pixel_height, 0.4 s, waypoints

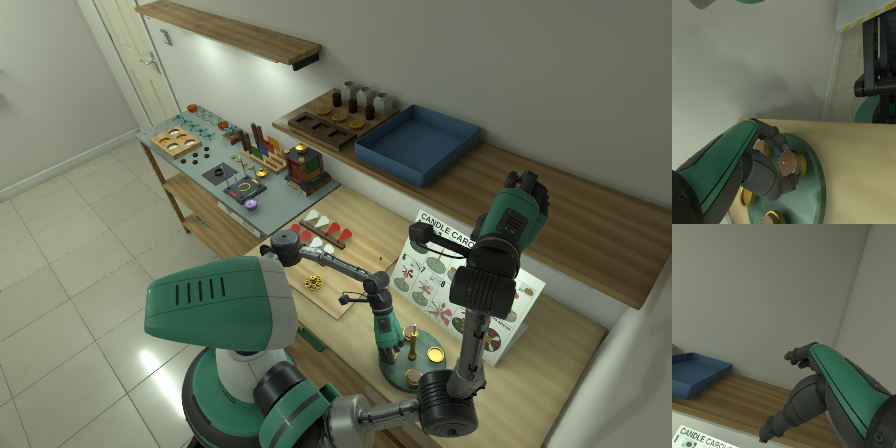R 226 456 482, 18 64 75, 58 -68 45, 96, tips 15 -12 123, 21 106 124, 4 106 125, -13 107 122, -28 104 102. L 57 1076 553, 18 98 -1, -3 1 100, 32, tips 15 -23 124, 23 -69 125, 7 -70 125, -10 -43 56, -22 -42 51. Base. Camera 1133, -6 70 71, 100 9 0

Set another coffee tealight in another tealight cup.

R495206677501500501500i500500500m500500500r500500500 L387350055500500500503t500502500i500499500m500499500r500500500l500500500 B500500500
